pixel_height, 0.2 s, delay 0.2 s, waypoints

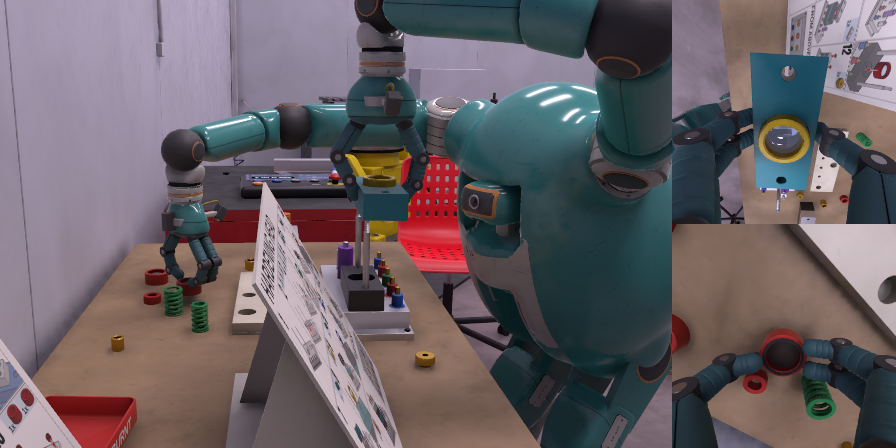R -254 381 1178, 1 100 0, 75 -1 -66, 35, tips 0 -28 130, 12 24 131, -12 24 131. L 59 162 906, 1 100 0, -100 1 -8, 49, tips 0 34 145, 12 -32 147, -12 -32 146. Base. Camera 414, 0 22 97, 100 -1 0

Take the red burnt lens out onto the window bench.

R189290017502500500485t500507497i500494498m500494498 L379188253502499500486t500458482i500533488m500532489 B500500500
